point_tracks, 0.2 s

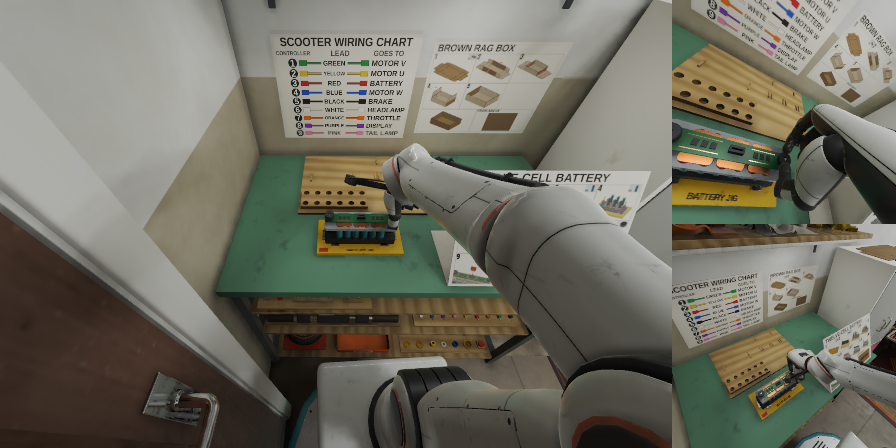R 158 -19 736, 1 65 76, 34 -72 61, 7, tips 19 47 154, 25 87 156, 9 64 89, -15 61 79, -31 60 72. Base. Camera 635, 0 -66 -75
0: (399.2, 183.1, 0.645)
1: (390.7, 219.5, 0.728)
2: (392.7, 212.6, 0.745)
3: (0.019, 0.047, 0.154)
4: (0.025, 0.087, 0.156)
5: (0.009, 0.064, 0.089)
6: (-0.015, 0.061, 0.079)
7: (-0.031, 0.060, 0.072)
base: (0.000, 0.000, 0.000)

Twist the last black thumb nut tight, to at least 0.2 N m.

0: (399.7, 183.7, 0.646)
1: (391.0, 220.5, 0.728)
2: (393.4, 212.8, 0.746)
3: (0.019, 0.044, 0.154)
4: (0.025, 0.089, 0.156)
6: (-0.015, 0.062, 0.079)
7: (-0.030, 0.060, 0.072)
